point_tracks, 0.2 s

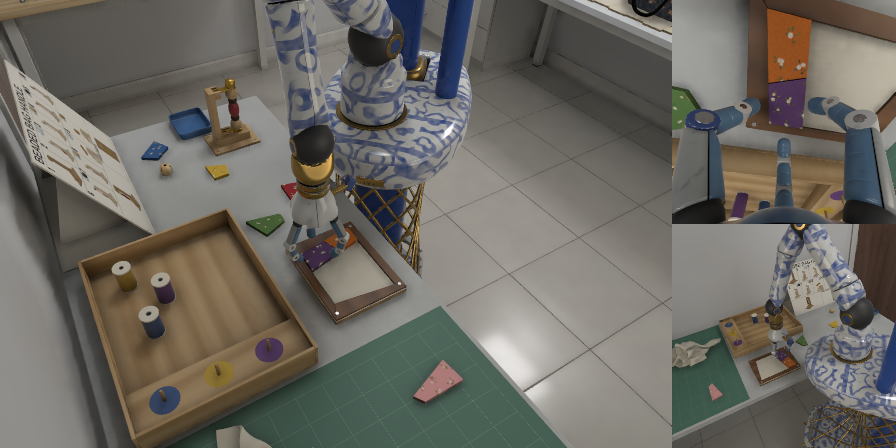R -43 44 1044, -1 72 70, 20 68 -70, 62, tips 0 -39 147, 34 20 147, -34 19 147. Base. Camera 808, 0 -71 -70
0: (312.6, 200.3, 0.960)
1: (310.2, 231.0, 1.072)
2: (317.4, 260.4, 1.015)
3: (0.000, -0.039, 0.147)
4: (0.034, 0.020, 0.147)
5: (-0.034, 0.019, 0.147)
base: (0.000, 0.000, 0.000)

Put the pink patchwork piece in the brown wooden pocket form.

0: (312.4, 200.9, 0.960)
1: (310.3, 231.5, 1.072)
2: (317.8, 260.8, 1.015)
5: (-0.033, 0.019, 0.147)
